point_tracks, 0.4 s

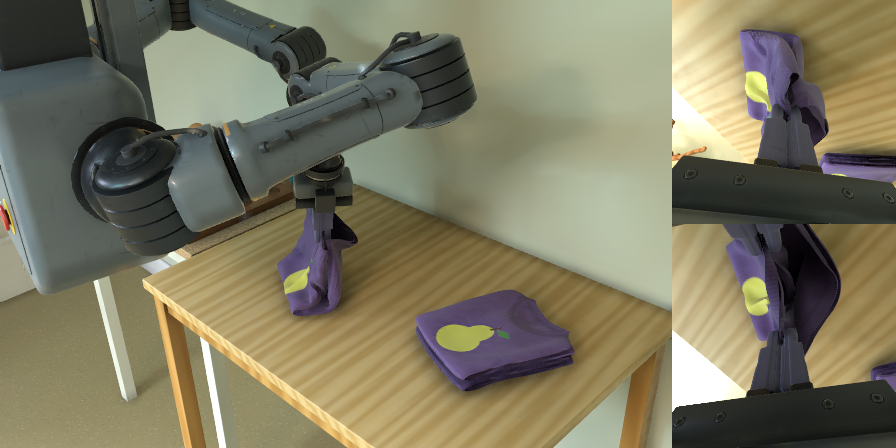R -24 14 1297, -2 77 63, 99 -6 11, 4. L -37 -32 1384, 4 96 27, 99 -7 11, 5. Base. Camera 777, -5 -88 -47
0: (322.0, 175.3, 1.222)
1: (314.3, 231.6, 1.296)
2: (328.1, 230.7, 1.299)
10: (312.1, 142.2, 1.352)
11: (321.6, 205.5, 1.386)
12: (308.3, 206.4, 1.383)
base: (0.000, 0.000, 0.000)

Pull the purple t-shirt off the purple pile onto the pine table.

0: (339.0, 188.6, 1.236)
1: (329.8, 243.2, 1.310)
2: (341.0, 242.7, 1.313)
10: (327.2, 153.9, 1.369)
11: (333.5, 216.5, 1.401)
12: (323.0, 217.0, 1.399)
